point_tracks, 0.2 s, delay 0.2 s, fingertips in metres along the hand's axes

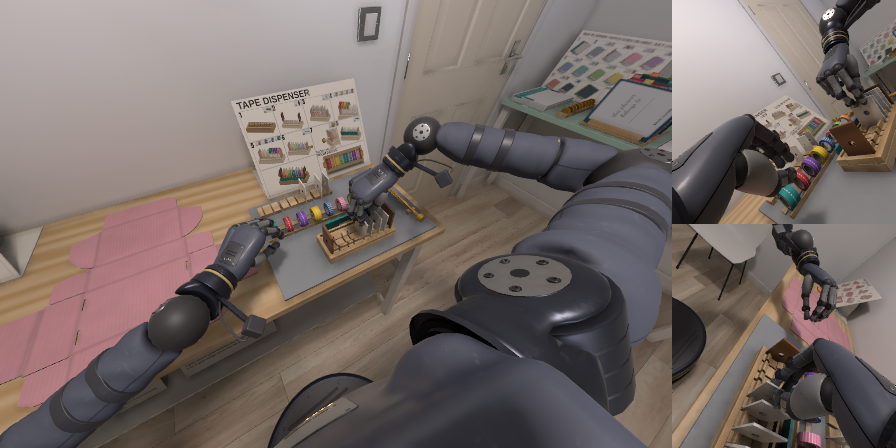R 65 -14 555, -11 64 76, -89 27 -36, 0, tips 15 39 124, 25 52 125, 6 53 125, -10 43 56, -22 42 51. L -132 36 494, 26 -3 97, -24 97 10, 5, tips 15 -36 125, 21 -57 125, 4 -57 126, -13 -58 122, -28 -59 109. Base. Head -34 49. Camera 514, 0 -66 -75
0: (373.3, 179.2, 0.464)
1: (364.8, 216.2, 0.559)
2: (358.0, 218.3, 0.551)
3 thumb: (0.015, 0.039, 0.124)
4 index: (0.025, 0.052, 0.125)
5 middle: (0.006, 0.053, 0.125)
6 ring: (-0.010, 0.043, 0.056)
7 little: (-0.022, 0.042, 0.051)
10: (238.5, 247.0, 0.378)
11: (273.9, 245.0, 0.496)
12: (276.4, 234.0, 0.493)
13 thumb: (0.015, -0.036, 0.125)
14 index: (0.021, -0.057, 0.125)
15 middle: (0.004, -0.057, 0.126)
16 ring: (-0.013, -0.058, 0.122)
17 little: (-0.028, -0.059, 0.109)
base: (0.000, 0.000, 0.000)
head: (-0.601, 0.848)

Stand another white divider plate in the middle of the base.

0: (370.4, 178.3, 0.477)
1: (364.0, 216.8, 0.568)
2: (357.2, 218.8, 0.560)
3 thumb: (0.017, 0.055, 0.118)
4 index: (0.021, 0.044, 0.122)
5 middle: (0.005, 0.045, 0.121)
6 ring: (-0.010, 0.042, 0.056)
7 little: (-0.021, 0.042, 0.051)
10: (238.5, 246.9, 0.379)
11: (274.0, 244.9, 0.496)
12: (276.4, 234.1, 0.493)
13 thumb: (0.015, -0.037, 0.125)
15 middle: (0.004, -0.056, 0.125)
16 ring: (-0.012, -0.058, 0.122)
head: (-0.599, 0.848)
